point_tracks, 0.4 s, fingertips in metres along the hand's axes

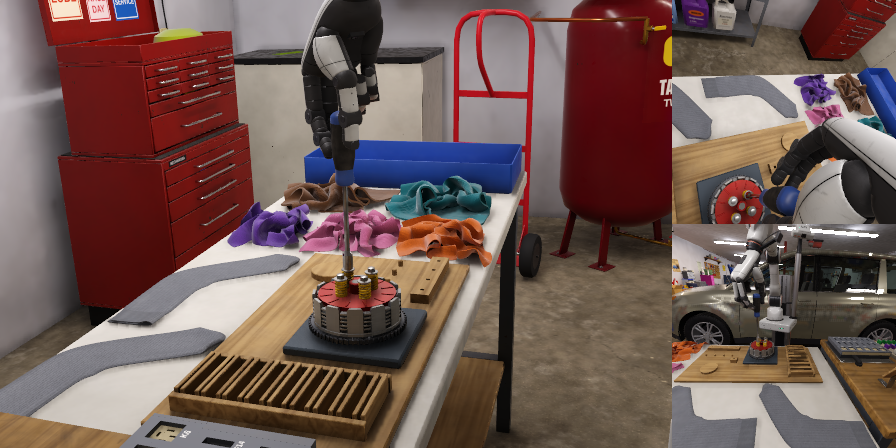R 9 -117 1036, 18 98 -2, -32 7 94, 36, tips 21 38 177, 34 95 178, 9 95 178, -14 57 93, -30 56 84. Base. Camera 506, -4 -95 -30
0: (326.2, 52.7, 1.038)
1: (348.6, 134.2, 1.010)
2: (335.1, 141.6, 1.063)
3 thumb: (0.021, 0.038, 0.177)
4 index: (0.034, 0.095, 0.178)
5 middle: (0.009, 0.095, 0.178)
6 ring: (-0.014, 0.057, 0.093)
7 little: (-0.030, 0.056, 0.084)
base: (0.000, 0.000, 0.000)

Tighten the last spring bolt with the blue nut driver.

0: (310.7, 53.9, 1.019)
1: (357.7, 131.9, 1.021)
2: (323.7, 143.3, 1.050)
